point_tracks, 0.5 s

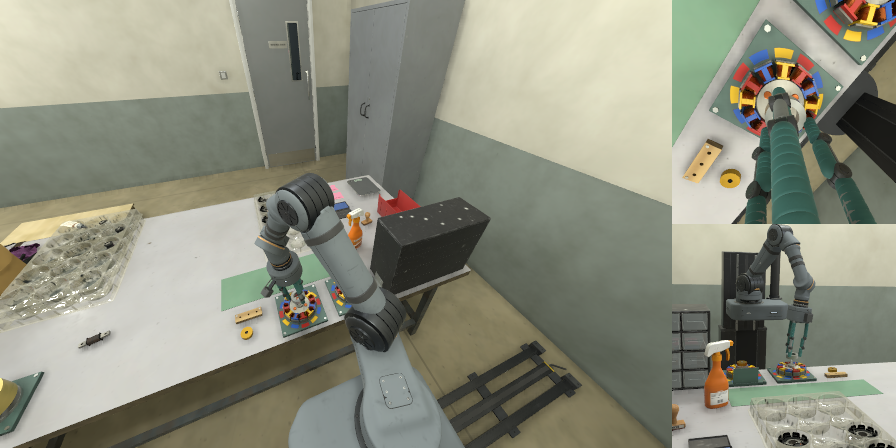R -141 258 816, 11 72 69, 97 -22 7, 48. Base. Camera 821, 0 -77 -64
0: (287.9, 275.4, 0.733)
1: (287.0, 296.0, 0.813)
2: (305.5, 291.4, 0.818)
base: (0.000, 0.000, 0.000)

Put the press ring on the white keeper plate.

0: (288.9, 279.7, 0.749)
1: (289.2, 299.1, 0.829)
2: (304.8, 295.3, 0.834)
